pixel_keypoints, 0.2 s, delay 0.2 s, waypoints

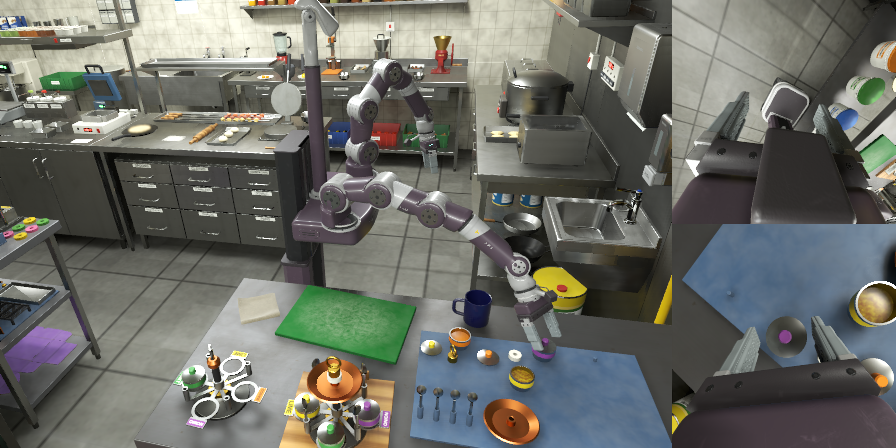R 588 322 1326, 37 93 -1, -81 33 -48, 73. L 403 -240 2011, 20 91 35, 9 34 -94, 94. Base. Camera 1041, -5 -87 -50

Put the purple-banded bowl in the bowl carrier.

R689616509717663504697685504 L590373500 B501500500
